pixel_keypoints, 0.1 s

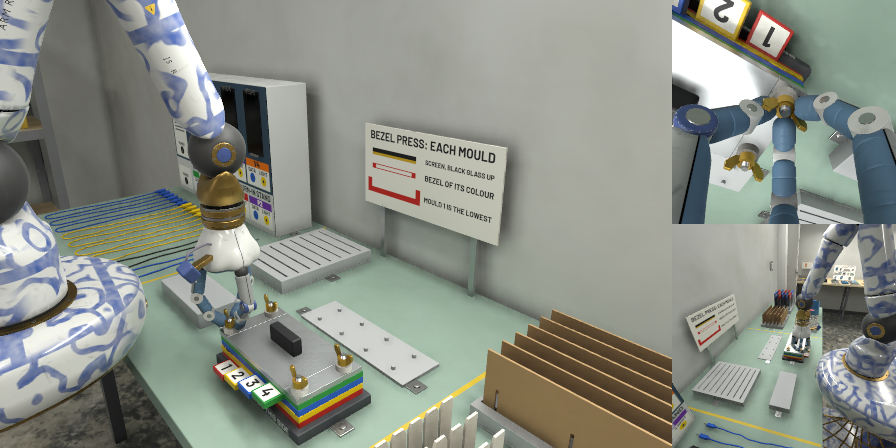R -152 138 760, 1 94 35, -64 -26 72, 9, tips 0 -15 145, 13 9 145, -5 3 141. Base. Camera 473, -2 -94 -35

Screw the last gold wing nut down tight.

R392526499400643500398632496t500507497i489492494m502499499 B500500500
